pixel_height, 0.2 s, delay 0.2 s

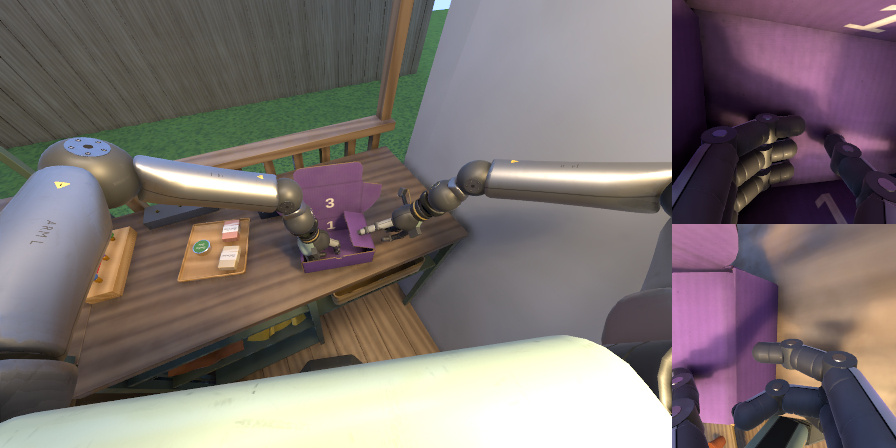R 151 592 410, -48 87 14, 86 43 28, 50, tips 0 -89 138, 23 -14 131, 0 -21 98, -23 -7 135. L -42 647 361, 20 97 12, 95 -22 20, 25, tips 0 46 148, 23 7 135, 0 3 137, -23 3 137. Base. Head -7 53. Camera 657, 0 80 60, 100 0 0

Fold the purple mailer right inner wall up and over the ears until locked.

R382232064500500499518t500481484i500500500m500500500r500500500 L322256000499499505503t500506491i500500500m500503497r500508495 B500500500 E499501
